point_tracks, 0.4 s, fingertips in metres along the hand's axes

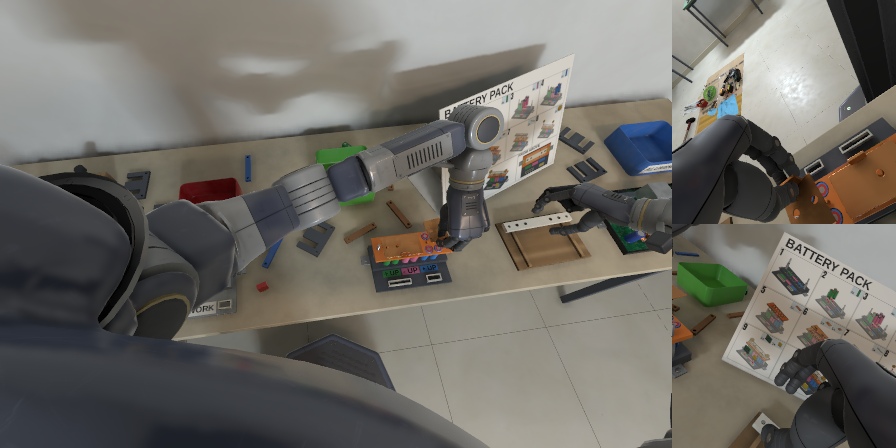R 468 -12 646, -33 38 87, -47 -86 20, 40, tips 15 19 124, 23 75 125, 6 74 125, -10 40 66, -21 39 59. L 228 30 624, -1 42 91, -14 -90 42, 0, tips 14 -38 124, 24 -53 125, 6 -51 125, -10 -43 56, -22 -42 51. Base. Head 22 62. Camera 1557, 0 -47 -88
0: (608.9, 192.4, 0.542)
1: (555.4, 229.6, 0.640)
2: (538.7, 206.1, 0.652)
3 thumb: (0.015, 0.019, 0.124)
4 index: (0.023, 0.075, 0.125)
5 middle: (0.006, 0.074, 0.125)
6 ring: (-0.010, 0.040, 0.066)
7 little: (-0.021, 0.039, 0.059)
10: (465.1, 211.0, 0.515)
11: (440.7, 232.7, 0.628)
12: (443.4, 241.3, 0.620)
13 thumb: (0.014, -0.038, 0.124)
14 index: (0.024, -0.053, 0.125)
15 middle: (0.006, -0.051, 0.125)
16 ring: (-0.010, -0.043, 0.056)
17 little: (-0.022, -0.042, 0.051)
base: (0.000, 0.000, 0.000)
head: (0.380, 1.082)

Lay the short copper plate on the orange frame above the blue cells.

0: (609.9, 192.7, 0.542)
1: (556.2, 229.9, 0.640)
2: (539.4, 206.2, 0.652)
5 middle: (0.006, 0.075, 0.125)
6 ring: (-0.010, 0.040, 0.065)
10: (466.4, 211.3, 0.515)
11: (441.5, 232.9, 0.628)
12: (444.3, 241.5, 0.619)
13 thumb: (0.015, -0.049, 0.120)
14 index: (0.022, -0.050, 0.123)
15 middle: (0.006, -0.047, 0.123)
17 little: (-0.021, -0.042, 0.051)
base: (0.001, -0.001, -0.001)
